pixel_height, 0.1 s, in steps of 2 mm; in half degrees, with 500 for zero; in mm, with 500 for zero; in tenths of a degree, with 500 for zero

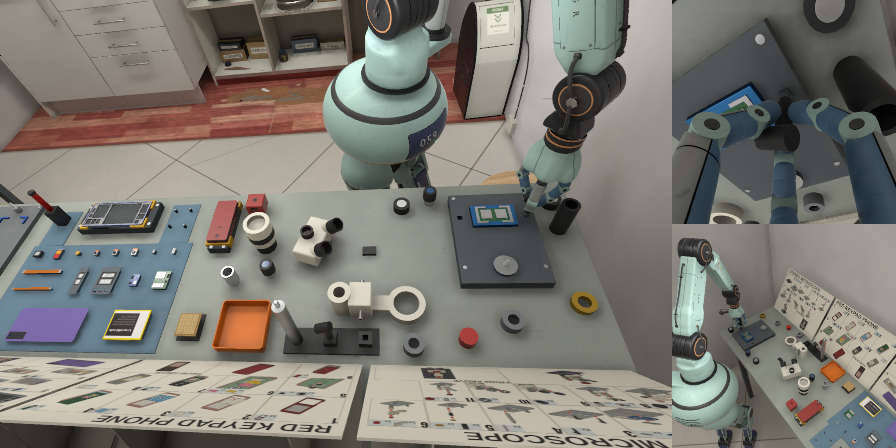R 322 623 503, -5 100 -1, 44 1 -90, 9, tips 0 -12 147, 11 6 146, -11 7 147. Base. Camera 1514, -10 79 61, 99 13 0

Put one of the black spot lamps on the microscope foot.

R531201443500500500491t499510495i491495495m513490492 B500500500
